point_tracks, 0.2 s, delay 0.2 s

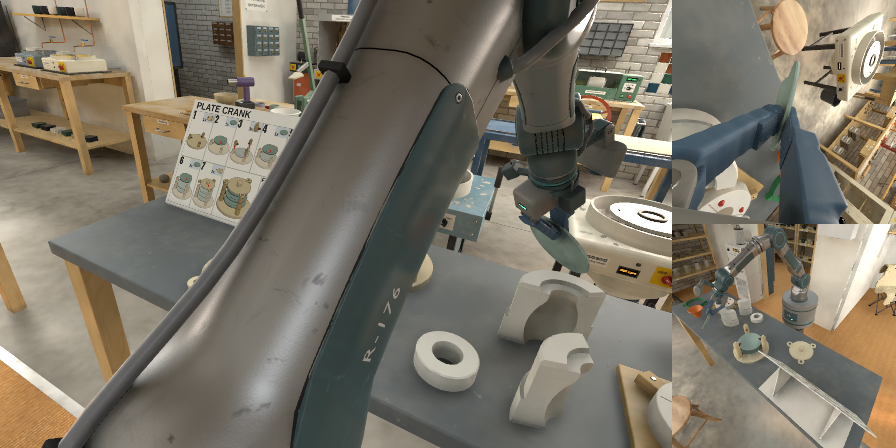R 402 9 674, 45 58 68, 81 -59 -3, 3. Base. Camera 1316, 6 -89 -46
0: (552.7, 185.1, 0.593)
1: (550.8, 231.6, 0.675)
2: (561.5, 223.9, 0.674)
base: (0.000, 0.000, 0.000)

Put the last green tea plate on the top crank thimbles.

0: (504.8, 190.9, 0.582)
1: (501.5, 222.8, 0.684)
2: (509.3, 215.1, 0.683)
